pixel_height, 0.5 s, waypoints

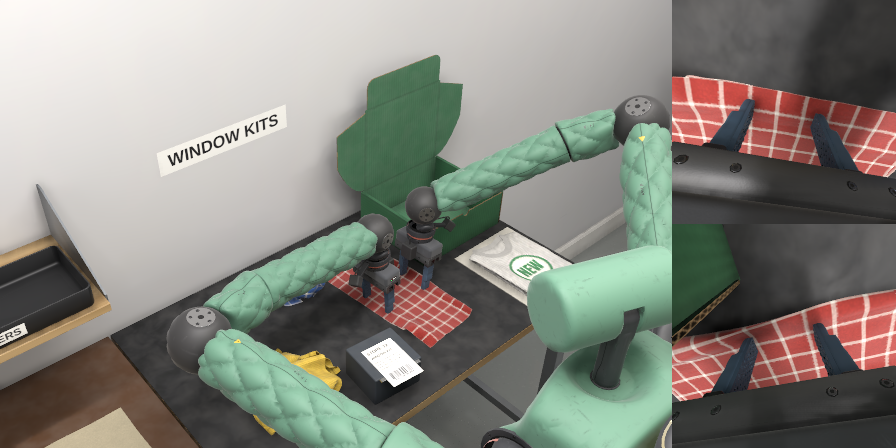R 175 1204 1411, -7 100 -5, 67 1 -74, 64. L 82 1204 1328, 6 100 5, -68 0 74, 64. Base. Camera 1223, -1 59 81, 100 2 0

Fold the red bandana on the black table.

R413277015500500500493 L377300016500500500494 B500500500
